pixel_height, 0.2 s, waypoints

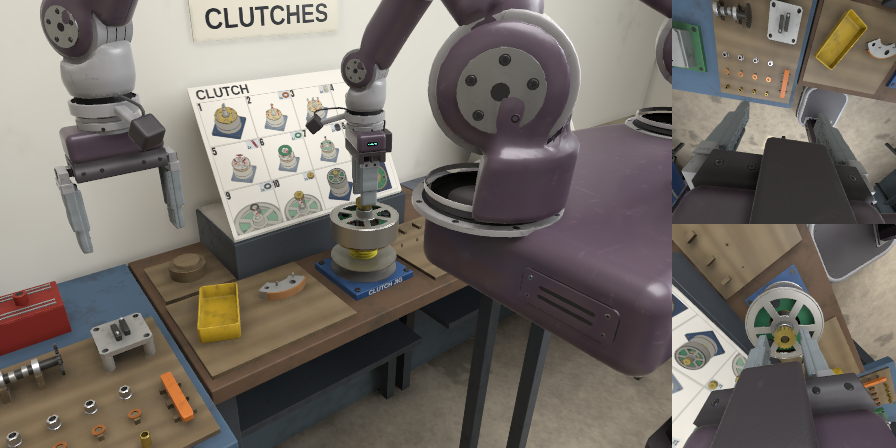R 49 358 851, 1 100 0, 22 0 -98, 44. L -243 263 526, 0 100 0, 82 0 57, 94. Base. Camera 532, 0 44 90, 100 1 0

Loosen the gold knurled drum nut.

R364197163500500500500 L131226269500500500500 B500500500
